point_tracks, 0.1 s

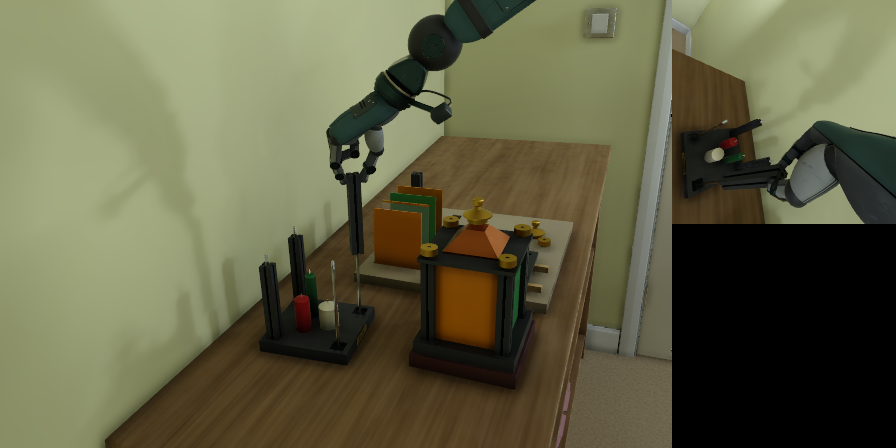R 26 -75 976, -1 76 65, -99 10 -13, 7, tips 15 31 124, 15 61 125, 6 45 62. Base. Camera 1353, -6 -92 -38
0: (354.4, 108.1, 0.898)
1: (360.2, 174.4, 0.978)
2: (343.5, 175.9, 0.975)
3: (0.015, 0.031, 0.124)
4: (0.015, 0.061, 0.125)
5: (0.006, 0.045, 0.062)
base: (0.000, 0.000, 0.000)

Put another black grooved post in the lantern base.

0: (351.7, 121.6, 0.917)
1: (359.0, 189.8, 0.987)
2: (346.4, 190.5, 0.987)
3: (0.016, 0.042, 0.121)
4: (0.017, 0.049, 0.122)
base: (0.000, 0.000, -0.001)
